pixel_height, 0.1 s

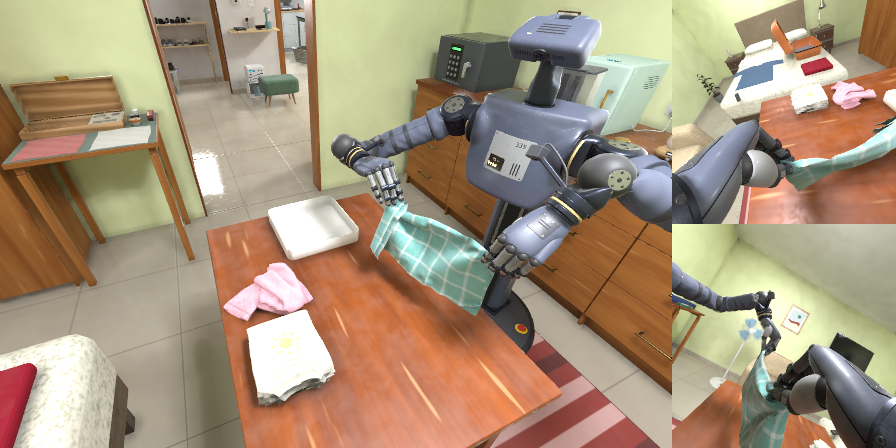R 148 429 680, 45 68 -58, 26 -72 -65, 0, tips 14 39 124, 21 50 126, 2 47 126, -13 47 122, -28 48 109. L 298 431 462, -19 94 28, 80 -1 61, 0, tips 13 -42 124, 22 -53 126, 3 -49 125, -12 -47 122, -28 -49 109. Base. Camera 679, 0 60 80, 100 0 0

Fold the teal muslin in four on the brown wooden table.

R391197250506510498500t505536481i497478489m503490493r500500500l500500500 L481261247499505501500t507463480i497524489m501509495r500500500 B500500500
